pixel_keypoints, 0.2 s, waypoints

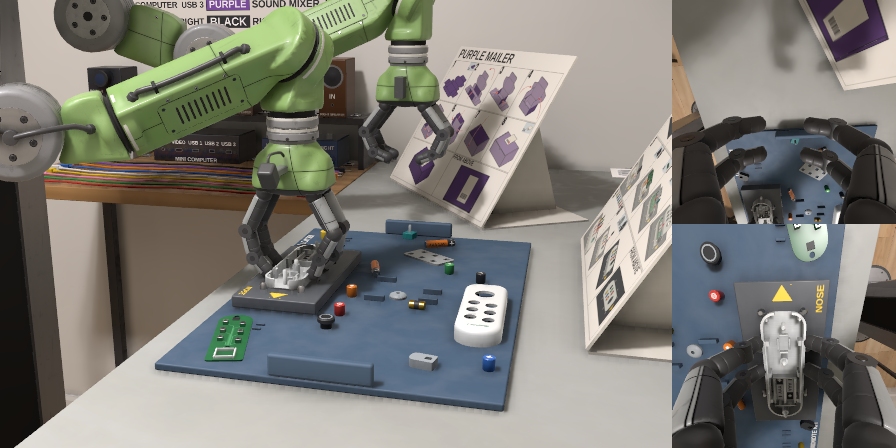R -49 48 971, 1 97 25, -96 -6 26, 43, tips 18 -29 146, 18 30 146, -18 29 146, -18 -29 146. L 109 -94 1247, 1 97 24, 94 8 -34, 36, tips 18 27 131, 18 -26 131, -18 -26 131, -18 26 131. Base. Camera 331, -1 -97 -25

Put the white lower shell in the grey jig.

R457412500478561502439556498t500503499i500496499m500496499r500504499 L575293490585413488559410488t500491500i500508500m500508500r500492500 B500500500
